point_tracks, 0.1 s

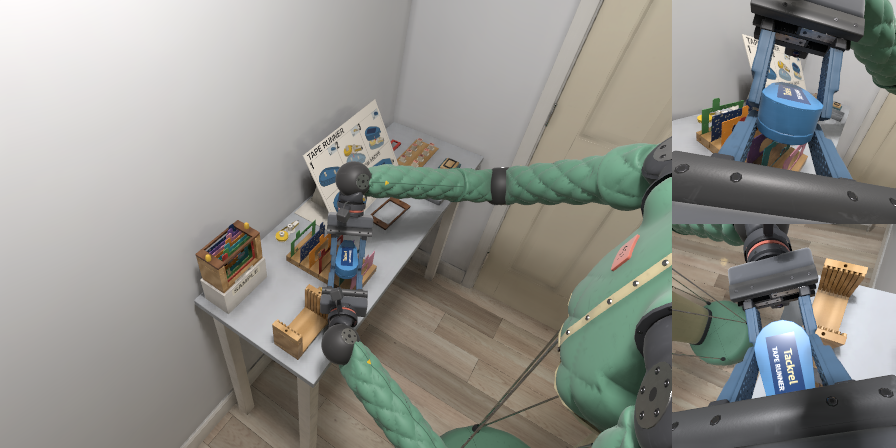R 27 95 1092, -7 98 19, -100 -8 1, 56. L 25 120 1110, 7 -71 70, 100 8 -1, 56. Camera 1048, 4 -70 -71
0: (349.7, 214.0, 1.069)
1: (360.9, 261.8, 1.092)
2: (330.7, 259.5, 1.092)
10: (342.3, 309.5, 1.026)
11: (359.7, 270.9, 1.110)
12: (330.2, 268.5, 1.111)

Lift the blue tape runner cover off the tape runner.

0: (349.9, 213.1, 1.068)
1: (359.1, 260.9, 1.091)
2: (332.8, 258.8, 1.091)
10: (342.6, 309.7, 1.026)
11: (358.1, 270.9, 1.110)
12: (332.3, 268.7, 1.110)
